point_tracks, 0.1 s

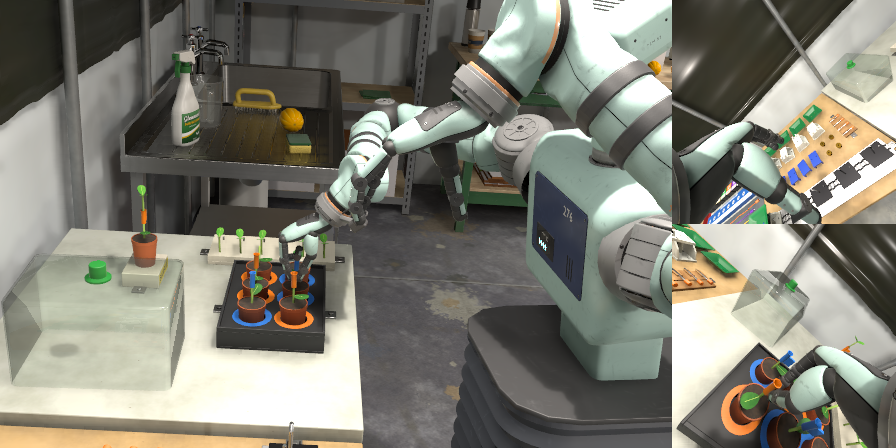R -69 86 1277, -9 94 32, -99 -10 1, 0, tips 14 33 104, 14 46 105, 6 37 55. L 71 -13 723, -6 91 40, 99 1 14, 81, tips 13 10 103, 18 -89 104, 3 -90 105. Base. Camera 704, 7 -92 -40
0: (299.6, 206.5, 1.238)
1: (299.9, 274.2, 1.277)
2: (288.2, 273.0, 1.277)
3: (0.014, 0.033, 0.104)
4: (0.014, 0.046, 0.105)
5: (0.006, 0.037, 0.055)
10: (422.6, 86.5, 0.675)
11: (459.4, 210.4, 0.730)
12: (357.1, 209.4, 0.716)
13: (0.013, 0.010, 0.103)
14: (0.018, -0.089, 0.104)
15: (0.003, -0.090, 0.105)
base: (0.000, 0.000, 0.000)

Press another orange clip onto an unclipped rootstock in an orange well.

0: (299.6, 206.4, 1.238)
1: (300.1, 274.2, 1.277)
2: (288.0, 272.9, 1.277)
3: (0.014, 0.036, 0.103)
4: (0.014, 0.042, 0.104)
5: (0.006, 0.037, 0.057)
10: (422.3, 86.6, 0.675)
11: (459.2, 210.5, 0.730)
12: (356.9, 209.5, 0.716)
